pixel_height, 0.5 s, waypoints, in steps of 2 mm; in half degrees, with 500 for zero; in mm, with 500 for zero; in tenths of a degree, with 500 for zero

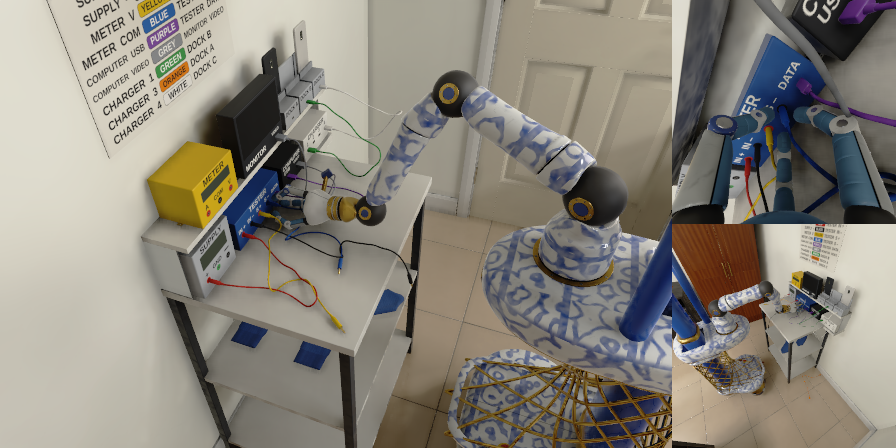R -182 889 1058, -90 21 37, 20 98 -7, 28, tips 0 -21 147, 19 11 146, -21 12 147. Base. Camera 1749, -3 67 74, 100 4 0

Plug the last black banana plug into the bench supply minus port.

R298205436500500500498t500500500i499500500m502499500
